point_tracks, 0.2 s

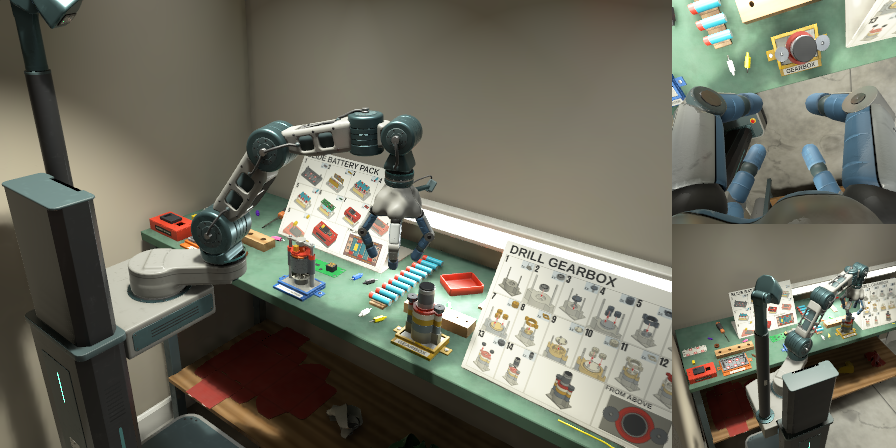R 127 61 1180, -1 91 41, -15 41 -90, 70, tips 0 -44 157, 45 0 157, 0 45 157, -45 0 157. Base. Camera 791, 1 -91 -41
0: (396.6, 200.0, 1.131)
1: (394.5, 242.2, 1.221)
2: (392.2, 261.0, 1.140)
3: (0.000, -0.044, 0.157)
4: (0.045, 0.000, 0.157)
5: (0.000, 0.045, 0.157)
6: (-0.045, 0.000, 0.157)
base: (0.000, 0.000, 0.000)

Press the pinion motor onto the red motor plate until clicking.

done
